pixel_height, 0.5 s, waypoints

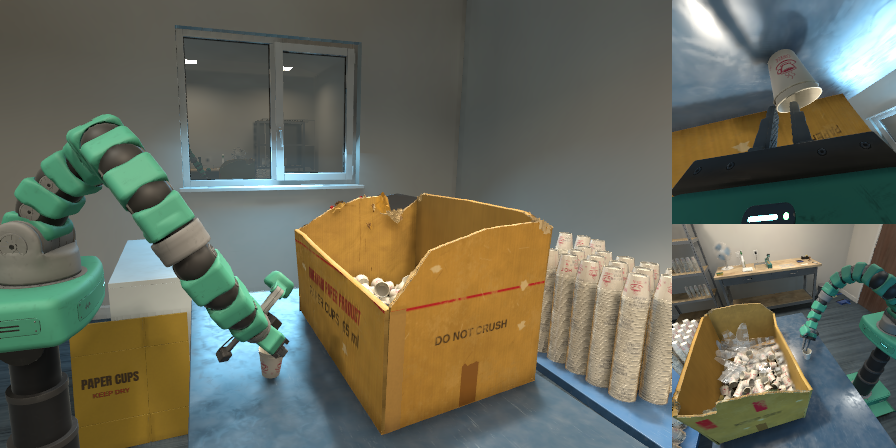R -132 467 936, 28 70 66, -76 -26 59, 18. Camera 544, 0 17 98, 100 -1 0

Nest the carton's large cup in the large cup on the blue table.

R277342092500500500497
